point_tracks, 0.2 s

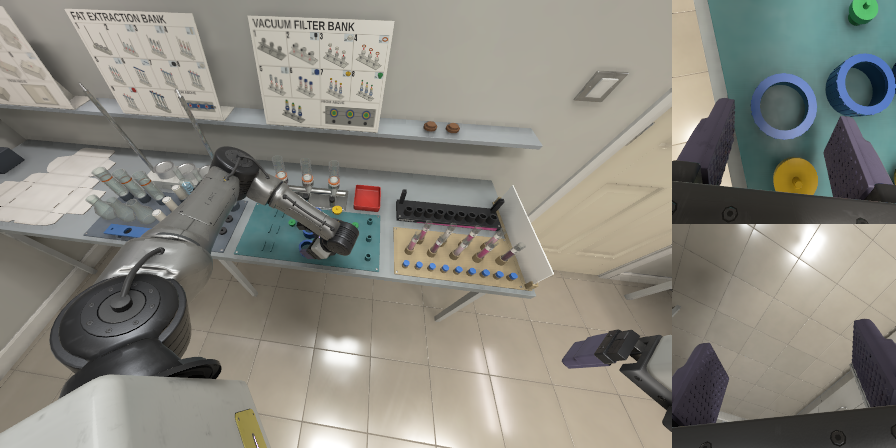R 329 195 249, 0 58 81, 57 67 -48, 94. L -81 71 766, -59 18 79, 48 -71 51, 69. Head 55 54. Camera 1515, 0 -58 -81
0: (820.3, 407.2, 0.152)
1: (574.9, 349.8, 0.277)
2: (699.4, 457.9, 0.222)
10: (331.4, 239.6, 0.671)
11: (317.9, 234.2, 0.788)
12: (304.1, 254.0, 0.743)
head: (0.966, 0.949)

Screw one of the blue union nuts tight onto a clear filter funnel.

10: (329.9, 241.4, 0.687)
11: (316.8, 235.8, 0.805)
12: (303.3, 255.3, 0.759)
